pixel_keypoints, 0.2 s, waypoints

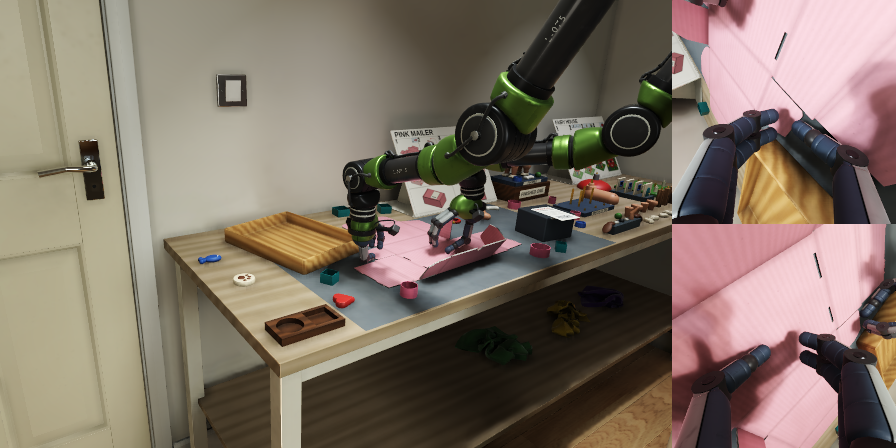R 281 54 1259, -52 84 18, -83 -44 -33, 31, tips 0 -24 145, 12 25 147, -12 24 147. L 96 65 1225, 26 51 82, -34 84 -42, 14, tips 0 17 145, 12 -14 146, -12 -14 146. Base. Camera 1277, 3 -95 -32

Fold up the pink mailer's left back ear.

R630476501613540501595526499t500489502i500500500m500500500 L529501503537543503540529501t500498500i500500500m500500500 B500500500
